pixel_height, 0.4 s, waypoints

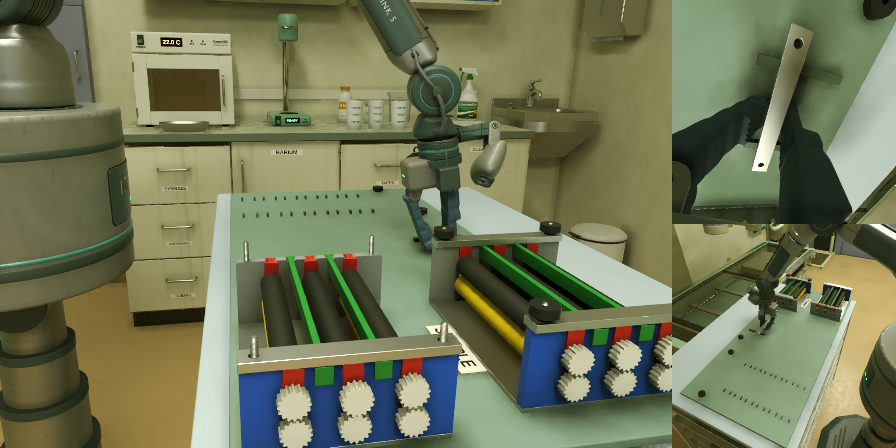R 187 272 828, 16 99 2, 98 -16 15, 19. Base. Camera 296, 0 28 96, 100 -1 0

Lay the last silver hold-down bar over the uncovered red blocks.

R442215073500486500481 B500500500
